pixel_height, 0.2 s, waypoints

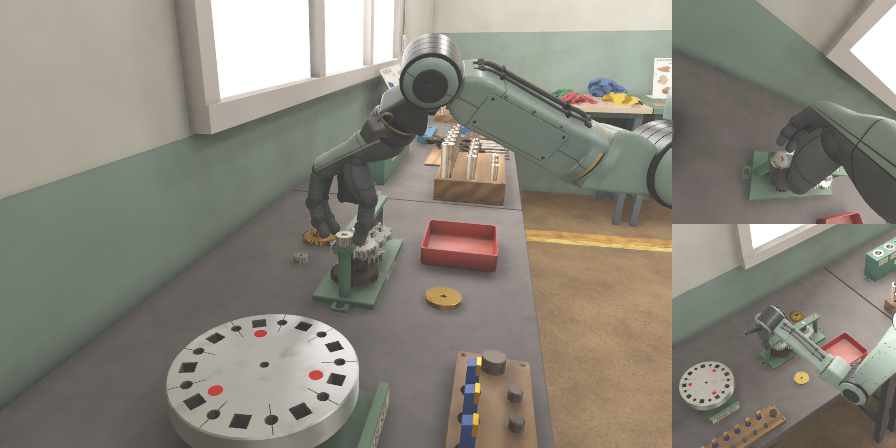R 9 271 661, 0 100 0, -74 0 67, 39, tips 19 27 149, 31 85 150, 8 85 150, -14 49 80. Base. Camera 395, 0 37 93, 100 1 0

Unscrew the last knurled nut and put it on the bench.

R343231120500500500489t500505500i500494500m500493500r500500500
